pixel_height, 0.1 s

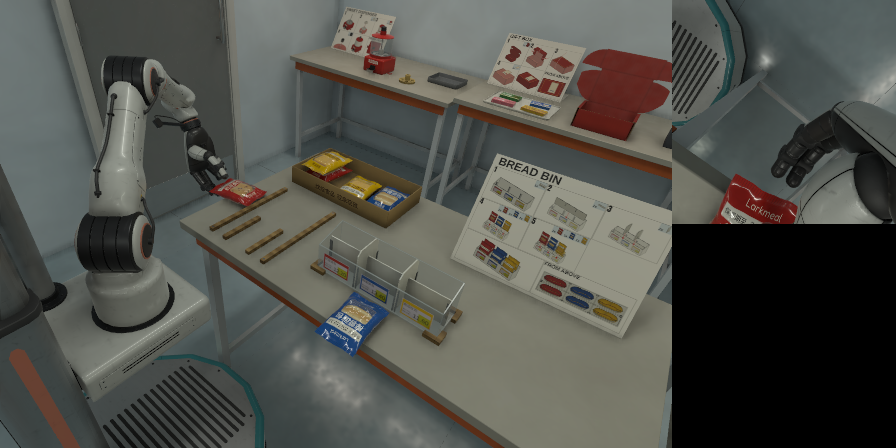R -318 706 1164, 75 35 -56, -28 94 20, 52, tips 22 30 177, 33 102 178, 9 103 178, -14 57 94, -30 55 85. Base. Camera 723, 4 59 81, 100 -7 0

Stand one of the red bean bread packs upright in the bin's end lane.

R227185017500497500501t500500500i500500500m500500500r500500500l500500500 B500500500
